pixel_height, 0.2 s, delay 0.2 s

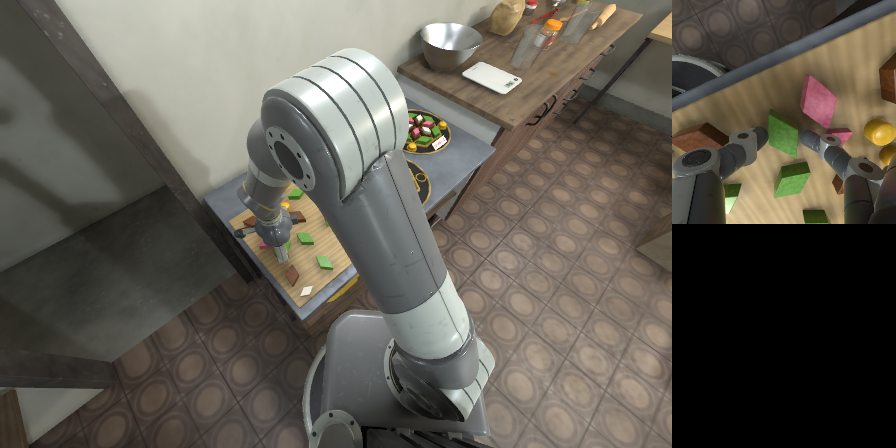R -169 741 389, -1 100 5, -28 -5 96, 36, tips 0 -30 176, 30 125 157, 0 29 178, -30 125 157. Camera 784, 0 84 54, 100 0 0

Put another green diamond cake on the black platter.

R281245042500500500481t500504499i500496504m500495499r500496504
